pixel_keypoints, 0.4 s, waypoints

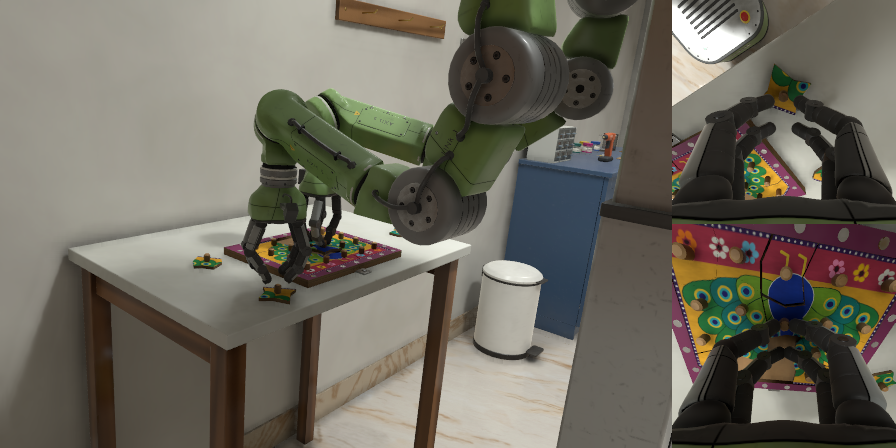R -39 27 1145, -9 97 24, -52 16 -84, 7, tips 19 -10 146, 18 13 146, -18 6 146, -18 -6 146. L -102 80 939, -6 96 26, -94 3 -33, 20, tips 18 18 146, 18 -19 147, -18 -17 146, -18 18 147. Base. Camera 363, 7 -96 -26

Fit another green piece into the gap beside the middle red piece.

R486439503484522500479525505t500507497i500491497m500492496r500508496 L441477504427581504450579504t500500500i500500500m500500500r500500500 B501500500
